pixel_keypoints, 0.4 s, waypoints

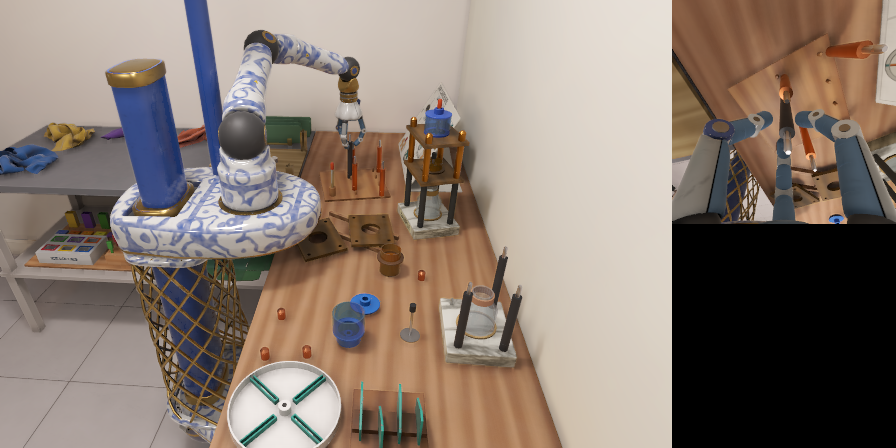R 46 -285 1618, 3 85 53, 64 39 -66, 31, tips 0 -23 147, 20 12 146, -21 12 147. Base. Camera 762, -1 -85 -53

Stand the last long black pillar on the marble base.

R512328500508376498516380502t500505500i496498500m505497500 B500500500
